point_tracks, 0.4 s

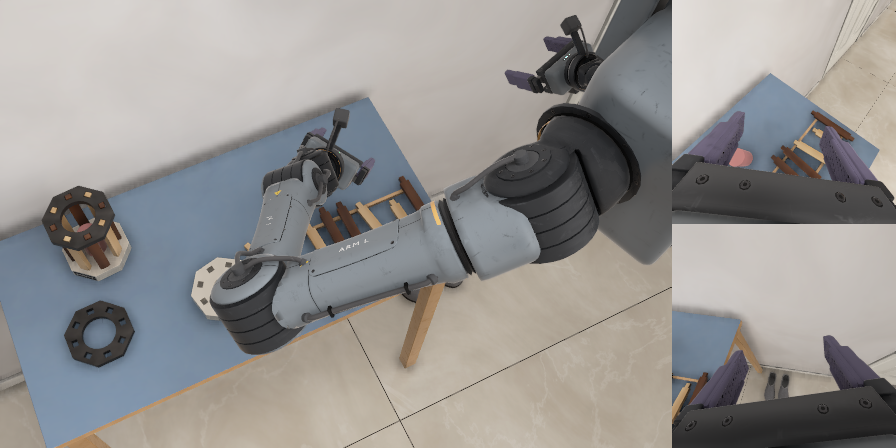R 373 -311 1509, -45 -30 84, 75 -64 17, 94. L 14 -133 1443, 25 -28 93, 84 53 -7, 94. Base. Camera 1493, 2 -45 -90
0: (575.4, 68.7, 1.408)
1: (509.7, 78.1, 1.500)
2: (552.0, 41.8, 1.519)
10: (325.7, 163.8, 1.332)
11: (369.4, 166.4, 1.439)
12: (316.5, 133.6, 1.447)
base: (0.000, 0.000, 0.000)

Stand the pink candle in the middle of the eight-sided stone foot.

0: (575.7, 68.8, 1.408)
1: (510.0, 78.2, 1.500)
2: (552.3, 41.9, 1.519)
10: (326.8, 184.6, 1.370)
11: (355.6, 166.2, 1.485)
12: (295.1, 158.9, 1.475)
base: (0.000, 0.000, -0.001)
